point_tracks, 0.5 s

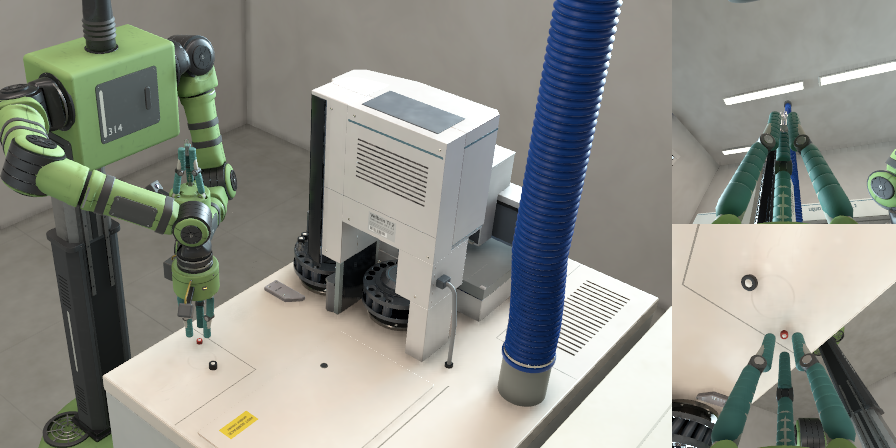R -255 193 1660, -4 84 53, -87 23 -43, 24. L -294 -142 1763, 4 -84 -53, -83 27 -49, 10. Camera 1096, 4 -84 -53
0: (194.8, 274.3, 1.596)
1: (208.9, 323.4, 1.670)
2: (186.9, 330.1, 1.651)
10: (189.3, 203.3, 1.827)
11: (179.2, 153.1, 1.755)
12: (193.2, 149.5, 1.770)

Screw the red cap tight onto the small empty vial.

0: (195.4, 284.4, 1.608)
1: (209.4, 332.8, 1.682)
2: (187.5, 339.5, 1.663)
10: (189.3, 203.2, 1.827)
11: (181.6, 152.4, 1.758)
12: (190.8, 150.0, 1.768)
